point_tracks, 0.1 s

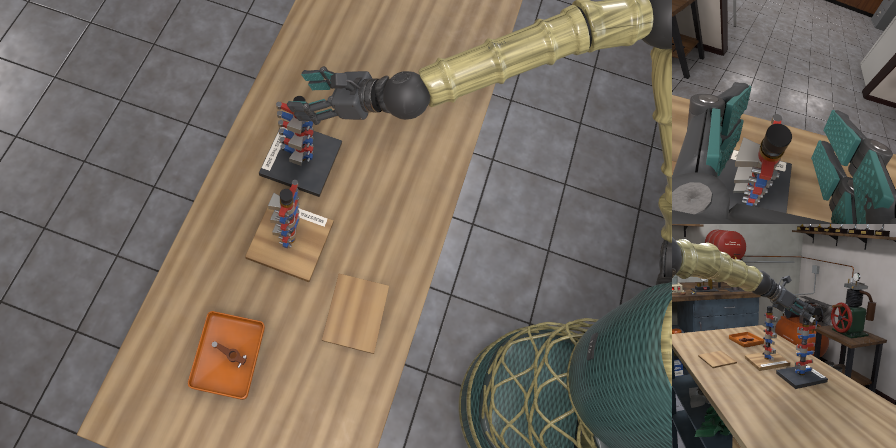R -61 -263 1250, -83 -12 55, 35 -87 35, 67. Camera 1364, 4 -37 -93
0: (354.9, 94.6, 1.185)
1: (297.4, 111.6, 1.235)
2: (313.1, 78.1, 1.266)

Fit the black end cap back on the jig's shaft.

0: (374.2, 92.0, 1.153)
1: (310.6, 117.6, 1.197)
2: (333.6, 67.5, 1.242)
